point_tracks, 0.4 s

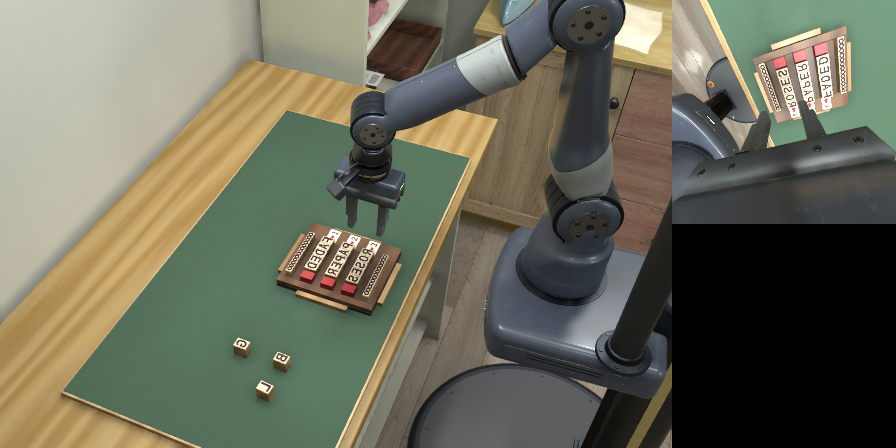R 53 0 1321, -2 71 70, -92 -28 27, 43. Base. Camera 1079, 1 -72 -70
0: (368.9, 170.2, 1.237)
1: (382.5, 227.8, 1.312)
2: (348.9, 217.7, 1.329)
base: (0.000, 0.000, 0.000)

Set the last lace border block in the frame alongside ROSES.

0: (361.3, 143.8, 1.214)
1: (390.8, 208.1, 1.282)
2: (327.8, 190.0, 1.314)
